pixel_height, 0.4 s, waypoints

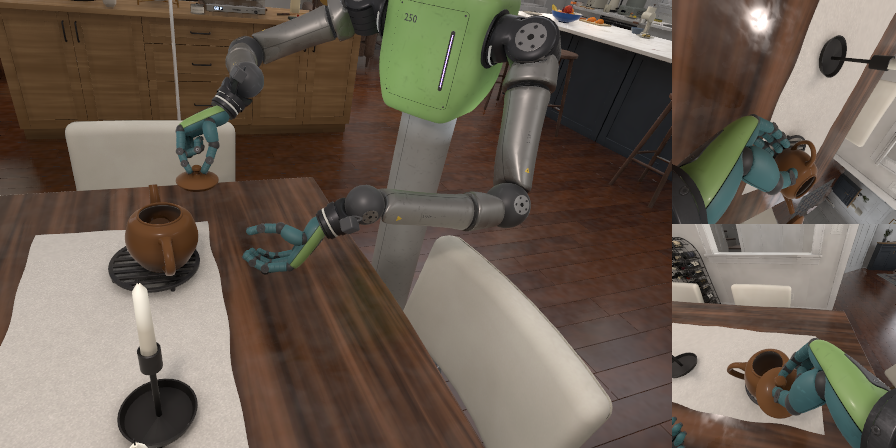R -238 435 833, 11 81 -58, -98 0 -19, 7, tips 15 31 124, 16 60 125, 6 45 63, -10 43 56, -22 42 51. L -98 500 677, -100 -3 7, 5 -94 33, 33, tips 15 -23 124, 21 -71 125, 4 -71 125, -13 -71 121, -27 -73 109. Camera 640, 6 54 84, 99 -12 0

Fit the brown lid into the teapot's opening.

R174177199500500500493t501512497i502488495m500500500r500500500l500500500 L251243140t500500500i500500500r500500500l500500500
